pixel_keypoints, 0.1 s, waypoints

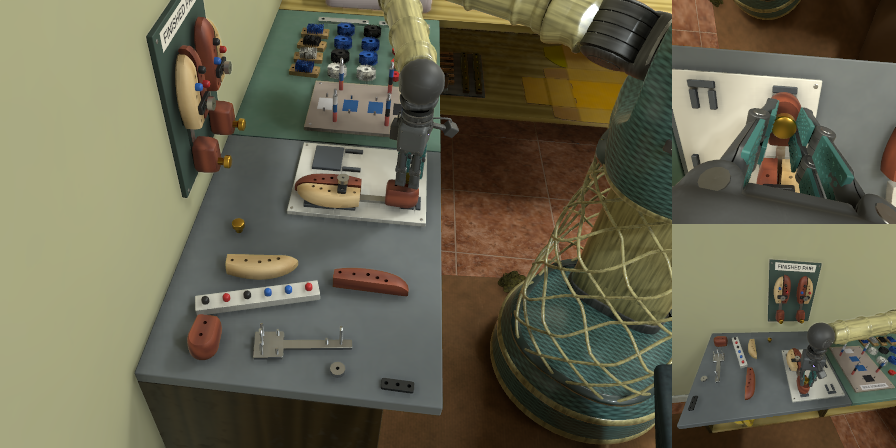R 159 -107 1309, -1 70 71, -33 67 -67, 25. Base. Camera 953, 2 -70 -71

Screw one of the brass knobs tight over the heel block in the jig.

R578358500575424491567427510 B500500500
